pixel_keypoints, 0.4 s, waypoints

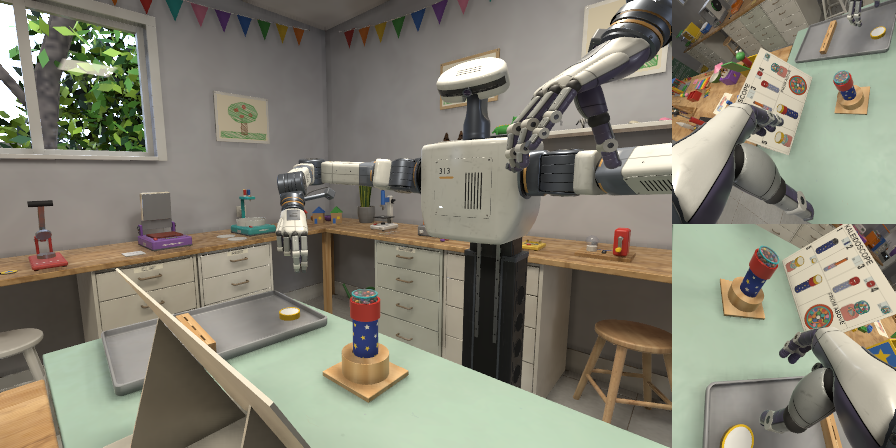R -90 98 881, 2 99 13, 10 13 -99, 71, tips 15 4 124, 24 90 126, 7 90 125, -10 40 66, -21 39 60. L 288 -81 442, 2 99 13, 100 -1 -9, 96, tips 15 12 123, 21 -106 124, 4 -106 125, -13 -107 122, -28 -104 102. Base. Camera 389, -2 -99 -14

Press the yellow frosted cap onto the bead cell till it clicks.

R451514574454571574452587573t500500500i500500500m500500500r500500500l500500500 L730256500 B500500500
